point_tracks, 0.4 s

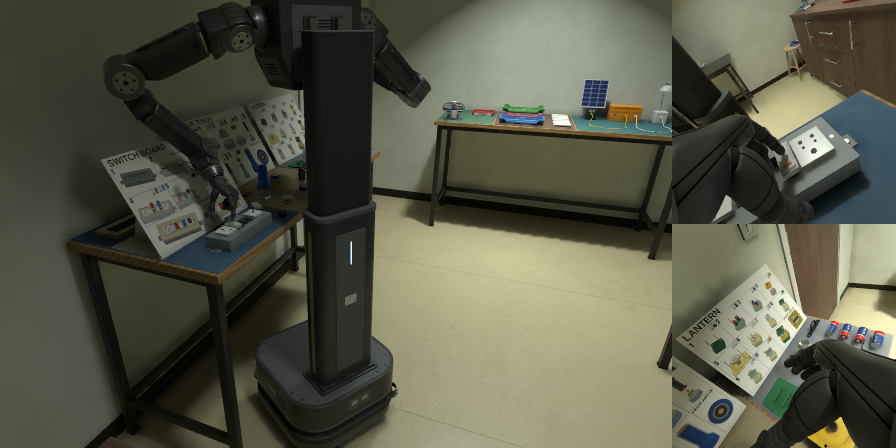R -50 -541 1831, -77 63 10, 7 -6 100, 81, tips 13 -10 103, 18 89 104, 3 90 105, -11 90 102, -24 88 86. L -335 -24 1301, -10 98 16, -92 -16 36, 38, tips 13 -4 104, 12 -74 105, 6 -36 62, -8 -34 55, -18 -33 50. Base. Camera 567, -1 -92 -40
0: (345.2, 73.8, 1.820)
1: (321.7, 90.1, 1.781)
2: (324.1, 95.6, 1.881)
3: (0.013, -0.010, 0.103)
4: (0.018, 0.089, 0.104)
5: (0.003, 0.090, 0.105)
6: (-0.011, 0.090, 0.102)
7: (-0.024, 0.088, 0.086)
10: (224.3, 174.2, 1.282)
11: (213.6, 213.3, 1.311)
12: (229.9, 216.2, 1.290)
13: (0.013, -0.004, 0.104)
14: (0.012, -0.074, 0.105)
15: (0.006, -0.036, 0.062)
16: (-0.008, -0.034, 0.055)
17: (-0.018, -0.033, 0.050)
base: (0.000, 0.000, 0.000)

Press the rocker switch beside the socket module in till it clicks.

0: (345.4, 73.8, 1.820)
1: (321.9, 90.1, 1.781)
2: (324.3, 95.6, 1.882)
10: (224.6, 181.0, 1.293)
11: (213.9, 219.6, 1.323)
12: (230.2, 222.6, 1.302)
13: (0.012, -0.005, 0.104)
